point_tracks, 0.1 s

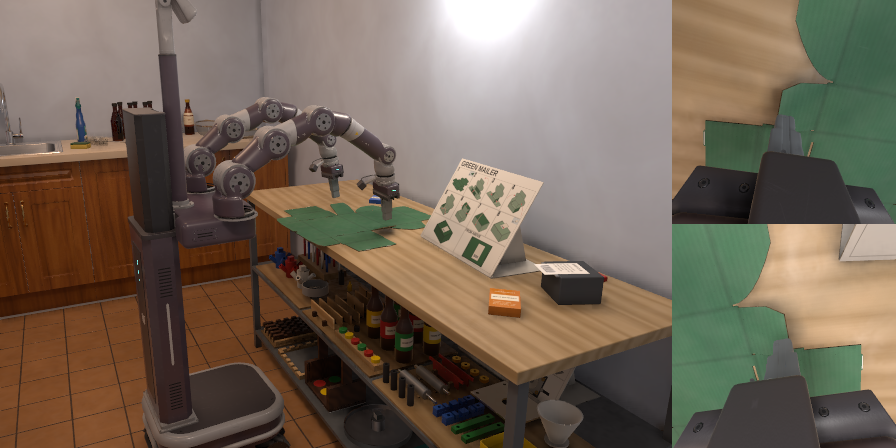R 178 -28 2006, 8 92 39, 49 31 -82, 0. L -2 -119 2317, 16 95 28, 49 17 -86, 0. Base. Camera 602, -1 -96 -28
0: (384.5, 182.4, 1.959)
1: (384.6, 214.1, 2.014)
2: (387.8, 215.8, 1.998)
10: (329.7, 164.3, 2.284)
11: (335.8, 193.8, 2.309)
12: (333.4, 193.1, 2.326)
base: (0.000, 0.000, 0.000)

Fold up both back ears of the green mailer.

0: (388.3, 189.5, 1.937)
1: (387.2, 219.6, 2.003)
2: (390.4, 221.9, 1.987)
10: (325.3, 168.0, 2.312)
11: (333.6, 196.8, 2.329)
12: (331.2, 196.6, 2.346)
